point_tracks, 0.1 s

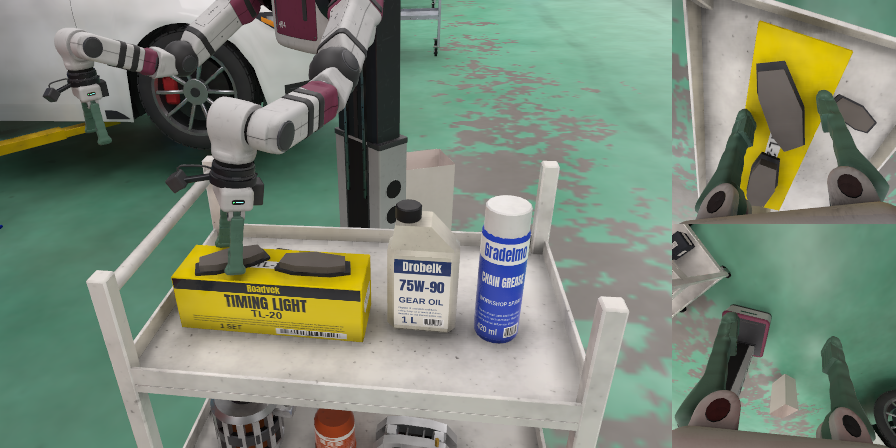R -575 -219 1354, 5 88 48, -59 -36 73, 100. L -168 44 890, -12 90 41, -34 -43 84, 76. Camera 1404, -5 -88 -47
0: (83.5, 82.7, 1.297)
1: (103.6, 138.6, 1.310)
2: (89.8, 126.5, 1.397)
10: (232.0, 180.2, 0.840)
11: (223.7, 237.4, 0.930)
12: (234.8, 265.8, 0.850)

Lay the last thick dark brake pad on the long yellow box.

0: (83.5, 82.7, 1.297)
1: (103.5, 138.6, 1.310)
2: (89.7, 126.5, 1.397)
10: (233.3, 169.1, 0.833)
11: (224.8, 227.8, 0.923)
12: (236.1, 255.6, 0.843)
